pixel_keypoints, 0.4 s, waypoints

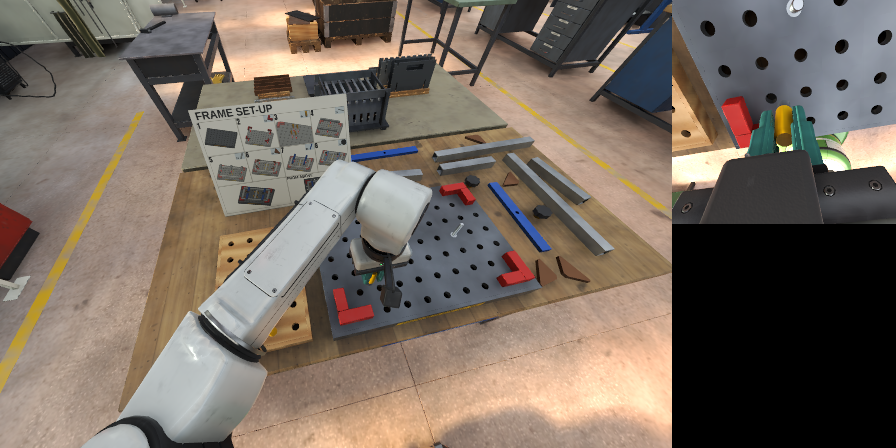R 75 107 472, 0 58 82, 98 -16 12, 18. Base. Head -12 55. Camera 541, 0 -57 -82

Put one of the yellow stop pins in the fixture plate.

R615485617588533596599530593 B500500500 E501500
